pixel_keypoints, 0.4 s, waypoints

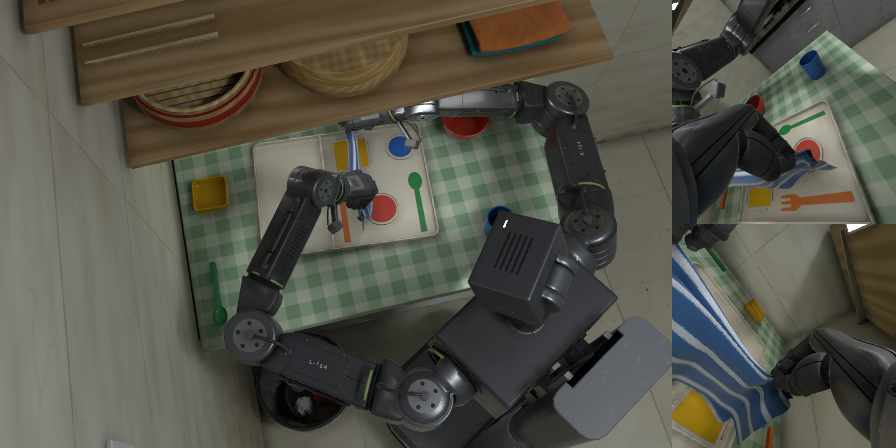R 31 -210 1536, -26 10 96, -96 3 -26, 0, tips 12 34 105, 19 43 106, 4 42 106, -11 38 102, -23 40 92. L 56 -40 1468, 6 36 93, -88 45 -12, 0, tips 10 -30 103, 15 -39 104, 3 -40 105, -11 -39 103, -24 -40 92. Base. Camera 2277, -6 -36 -93

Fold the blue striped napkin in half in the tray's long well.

R494361529485379527476379527t503521491i498489495m500493497r500500501l500500500 L485460531486495528494489528t504485495i502510496m501503498r500501500l500499500 B500500500
